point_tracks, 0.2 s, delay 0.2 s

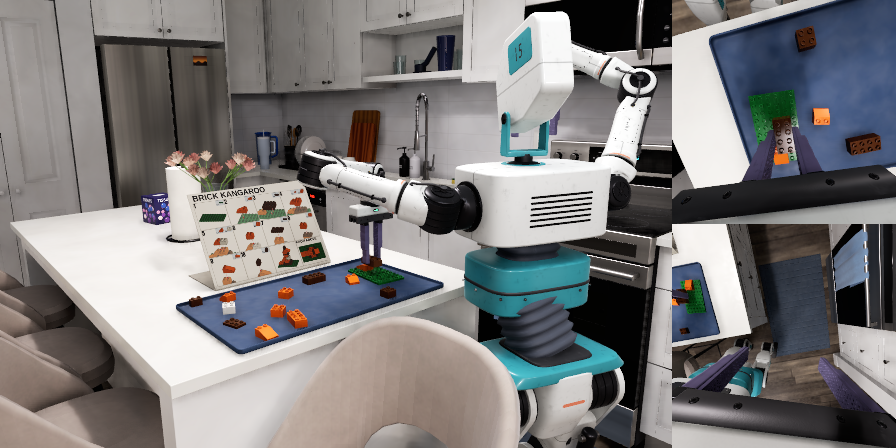R 596 -277 1640, 2 98 22, 94 -10 32, 128. L 108 103 1646, 2 98 22, -84 14 -52, 30. Base. Camera 527, -2 -98 -22
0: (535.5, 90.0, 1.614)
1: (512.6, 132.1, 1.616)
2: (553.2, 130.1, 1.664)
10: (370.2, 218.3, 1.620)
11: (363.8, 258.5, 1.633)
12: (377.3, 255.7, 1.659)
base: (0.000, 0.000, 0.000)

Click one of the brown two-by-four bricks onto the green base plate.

0: (535.5, 90.1, 1.614)
1: (512.6, 132.1, 1.617)
2: (553.2, 130.1, 1.664)
10: (370.0, 219.1, 1.620)
11: (367.8, 258.5, 1.641)
12: (373.1, 257.3, 1.652)
